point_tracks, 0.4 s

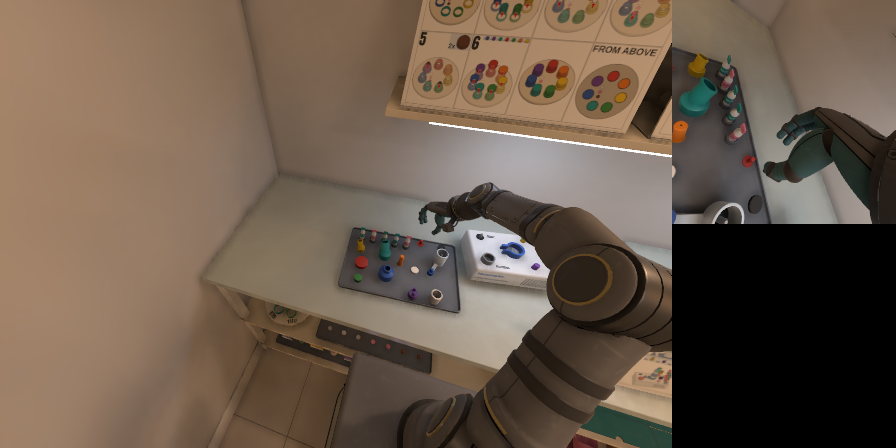R 280 7 742, 1 67 74, -40 -68 61, 35, tips 13 16 104, 20 65 105, 6 64 105. Base. Head 17 49. Camera 662, 0 -66 -75
0: (440.6, 195.3, 0.653)
1: (434.2, 231.8, 0.725)
2: (422.5, 219.1, 0.759)
3: (0.013, 0.016, 0.104)
4: (0.020, 0.065, 0.105)
5: (0.006, 0.064, 0.105)
base: (0.000, 0.000, 0.000)
head: (0.299, 0.849)

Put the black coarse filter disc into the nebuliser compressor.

0: (456.0, 205.4, 0.646)
1: (450.2, 238.2, 0.726)
2: (432.3, 230.5, 0.745)
4: (0.020, 0.063, 0.105)
5: (0.006, 0.063, 0.105)
